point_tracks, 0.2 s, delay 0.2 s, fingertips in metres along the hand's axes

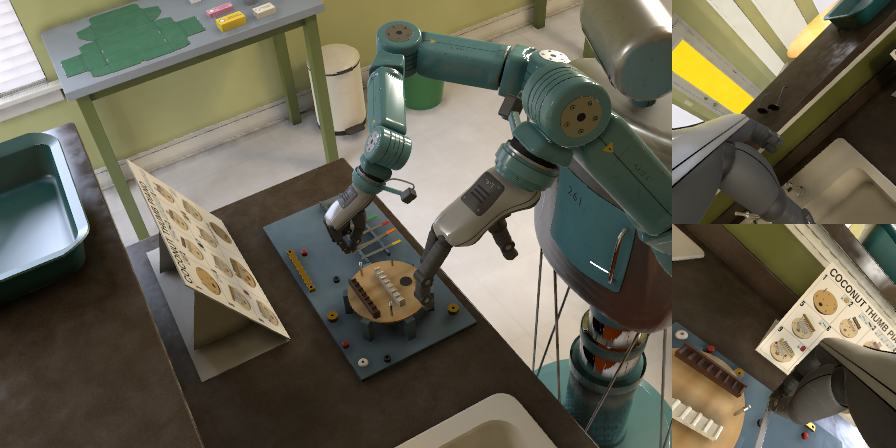R 27 44 1402, 12 72 69, -93 32 -17, 0, tips 15 42 124, 17 53 126, 6 44 63. L 150 55 812, 13 72 68, 89 -39 24, 96, tips 15 12 123, 21 -106 124, 4 -106 125. Base. Camera 1137, -13 -72 -68
0: (341.5, 200.6, 1.320)
1: (353.3, 243.7, 1.404)
2: (344.0, 247.1, 1.401)
3 thumb: (0.015, 0.042, 0.124)
4 index: (0.017, 0.053, 0.126)
5 middle: (0.006, 0.044, 0.063)
10: (466.0, 192.3, 0.730)
11: (508.1, 250.5, 0.826)
12: (422.9, 291.8, 0.798)
13 thumb: (0.015, 0.012, 0.123)
14 index: (0.021, -0.106, 0.124)
15 middle: (0.004, -0.106, 0.125)
base: (0.000, 0.000, 0.000)

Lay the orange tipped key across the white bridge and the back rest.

0: (354.6, 231.6, 1.261)
1: (366.4, 274.9, 1.345)
2: (356.5, 278.2, 1.342)
3 thumb: (0.017, 0.053, 0.120)
4 index: (0.018, 0.042, 0.121)
5 middle: (0.006, 0.045, 0.062)
10: (466.1, 192.5, 0.730)
11: (508.1, 250.6, 0.826)
12: (422.8, 291.9, 0.798)
